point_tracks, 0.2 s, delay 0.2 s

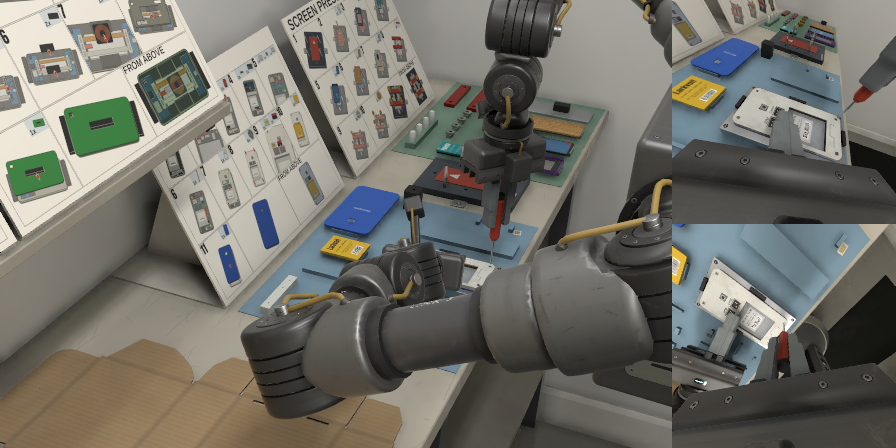R 231 -11 1514, -4 87 49, 89 -19 41, 14. L 137 54 1536, 19 -5 98, 97 15 -18, 0. Base. Camera 823, 4 -87 -49
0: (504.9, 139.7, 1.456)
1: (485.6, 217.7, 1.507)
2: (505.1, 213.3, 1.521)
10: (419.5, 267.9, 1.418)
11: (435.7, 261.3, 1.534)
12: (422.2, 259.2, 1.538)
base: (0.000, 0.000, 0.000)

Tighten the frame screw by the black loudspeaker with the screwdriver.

0: (504.9, 137.0, 1.455)
1: (494.6, 216.3, 1.505)
2: (496.1, 209.8, 1.522)
10: (418.8, 270.4, 1.421)
11: (434.9, 265.0, 1.537)
12: (421.3, 262.9, 1.540)
